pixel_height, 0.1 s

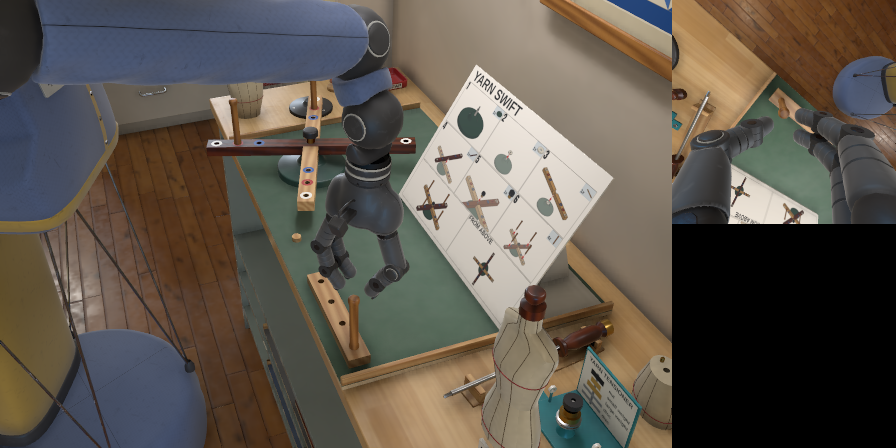R 18 700 810, -7 100 0, -83 -6 55, 26, tips 0 -25 176, 15 23 178, -15 24 178. Camera 862, -1 60 80, 100 2 0

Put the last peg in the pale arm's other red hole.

R357280156500500500501t500500500i500500499m500500500
